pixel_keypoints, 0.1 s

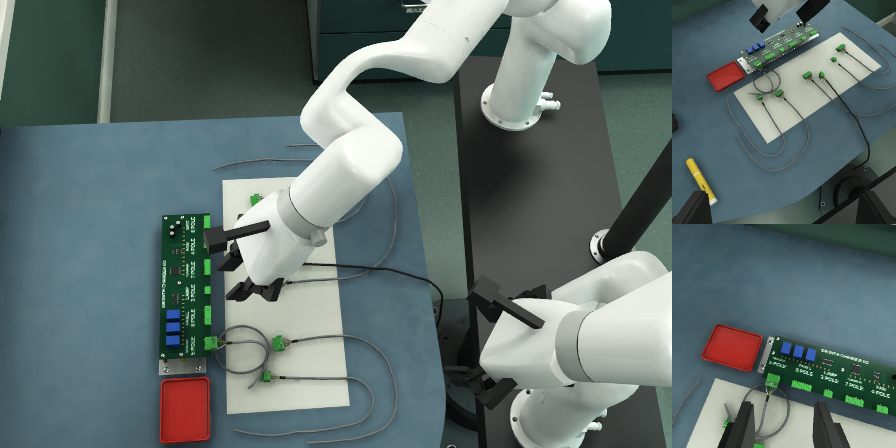R -137 72 1155, -61 55 57, -35 -83 43, 40. L 169 146 1003, -60 10 79, 50 -73 47, 89. Camera 1249, 5 -50 -86

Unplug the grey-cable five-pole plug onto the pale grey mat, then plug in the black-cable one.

R440569518392647523389596523 L716680500655625500618731500
